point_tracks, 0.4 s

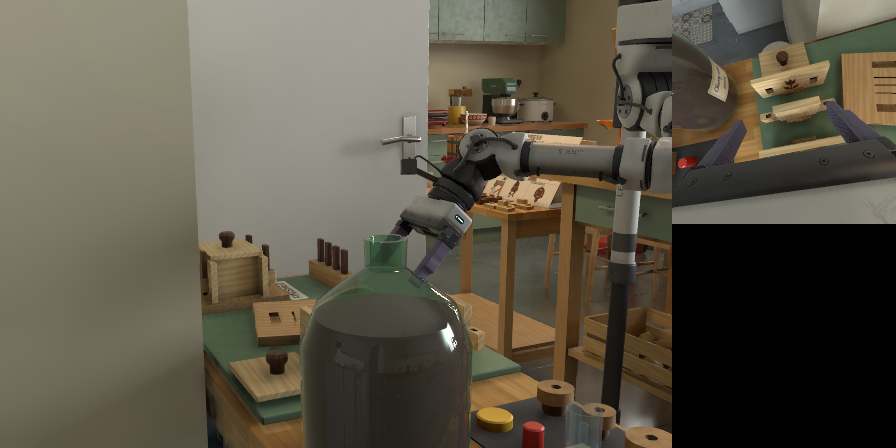R 94 68 1086, -60 79 -13, -40 -16 90, 110. Base. Camera 432, -1 -98 -18
0: (443.1, 205.6, 1.101)
1: (418.9, 277.9, 1.028)
2: (377.6, 259.1, 1.145)
base: (0.000, 0.000, 0.000)

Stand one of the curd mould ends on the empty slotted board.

0: (426.0, 216.6, 1.116)
1: (399.8, 287.2, 1.041)
2: (360.4, 267.8, 1.158)
